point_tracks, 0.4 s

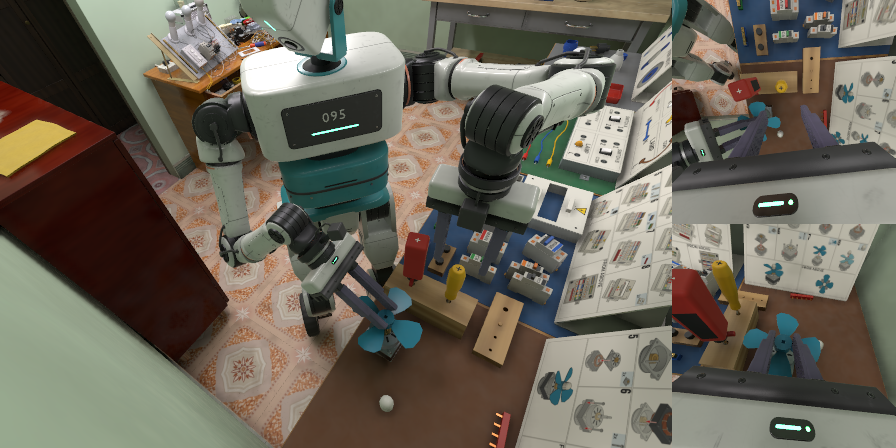R 95 176 667, 71 68 17, -53 68 -51, 32. L 207 56 563, 10 65 75, 87 30 -38, 62. Base. Camera 759, -10 -65 -75
0: (340.0, 272.6, 0.647)
1: (389.5, 302.3, 0.681)
2: (377.4, 324.0, 0.654)
10: (475.4, 207.3, 0.473)
11: (486.4, 265.9, 0.547)
12: (436.0, 249.0, 0.579)
base: (0.000, 0.000, 0.000)

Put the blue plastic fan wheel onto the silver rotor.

0: (340.4, 275.2, 0.654)
1: (385.9, 311.0, 0.679)
2: (381.2, 319.3, 0.669)
10: (475.5, 207.3, 0.473)
11: (486.6, 265.9, 0.547)
12: (436.2, 249.0, 0.579)
